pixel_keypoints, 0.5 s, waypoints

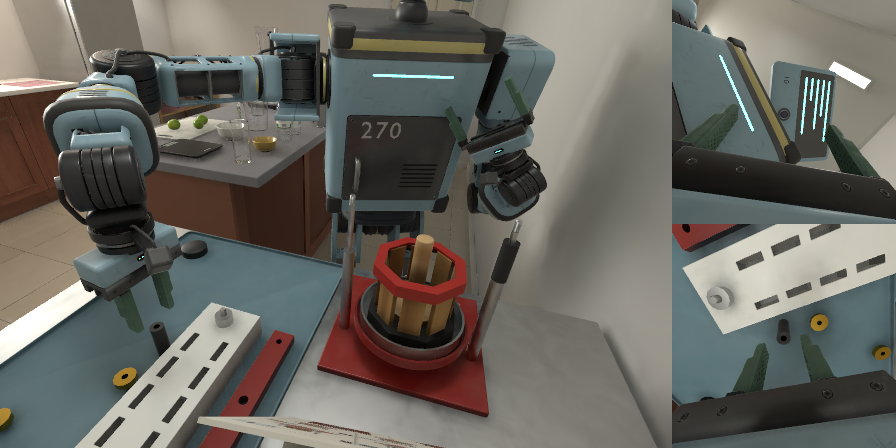R -271 127 482, -3 87 50, -42 44 -79, 42. L 278 -243 642, -57 -77 -29, 65 -20 -73, 110. Base. Camera 1337, 3 -86 -50

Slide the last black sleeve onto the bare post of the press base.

R302565547339638540304679544 L666390500 B500500500
